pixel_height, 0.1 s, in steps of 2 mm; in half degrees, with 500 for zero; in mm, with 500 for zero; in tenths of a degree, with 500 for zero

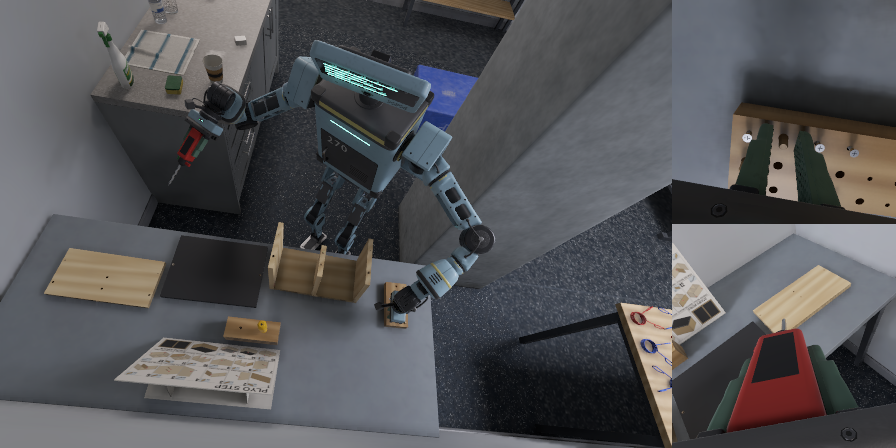R -363 899 744, -48 58 -66, -81 0 58, 42. L 415 1253 304, 2 100 0, 12 0 99, 20. Base. Camera 2058, 13 87 48, 99 -15 0

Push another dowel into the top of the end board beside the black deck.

R189148580500500500490 L390312403500500500480 B500500500
